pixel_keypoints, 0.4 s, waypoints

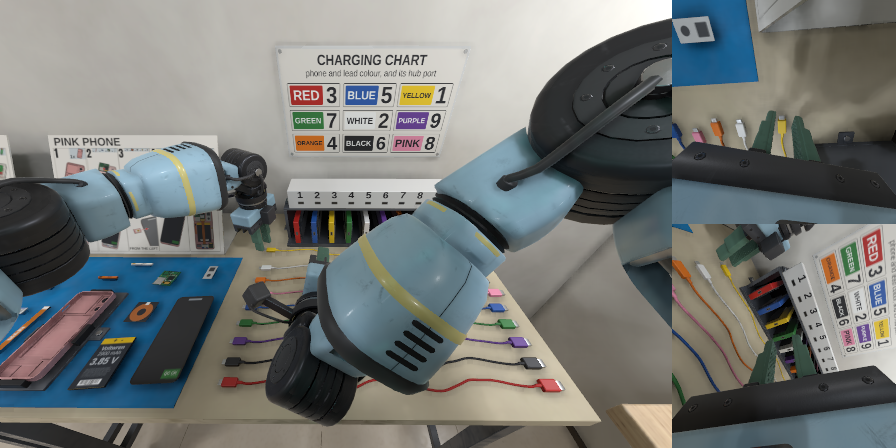R -27 68 419, -1 -41 91, 20 -90 -40, 24. L -193 48 594, 0 80 60, 29 -57 77, 24. Base. Head 0 37. Camera 426, 0 -80 -61

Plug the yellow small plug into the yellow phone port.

R481624500 L420482532 B500500500
